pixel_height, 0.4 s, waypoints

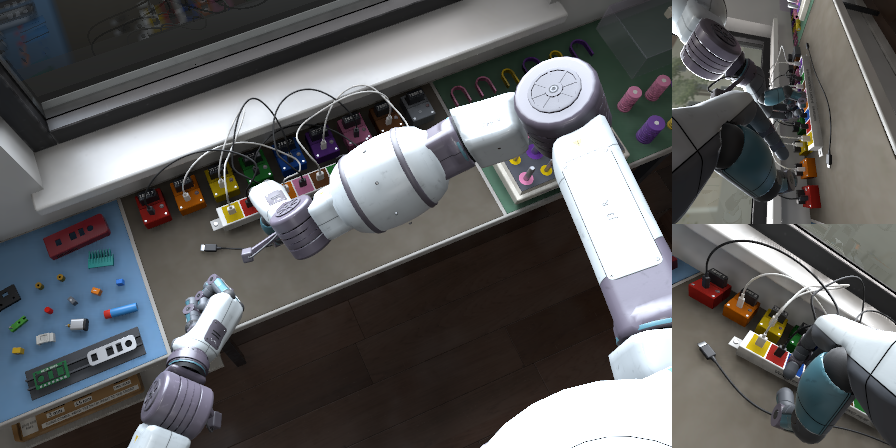R -138 1231 484, -5 100 -3, -39 1 92, 5, tips 24 40 133, 26 76 135, 9 54 93. L -248 1141 311, -46 66 60, -69 16 -70, 8, tips 21 -38 154, 23 -78 155, 9 -54 92. Base. Camera 1299, 0 93 37, 100 0 0

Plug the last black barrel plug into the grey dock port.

R272237015500500500499t500501500i500501500m500500500 L181310181500491500499t501500500i500499500m500500499 B500500500
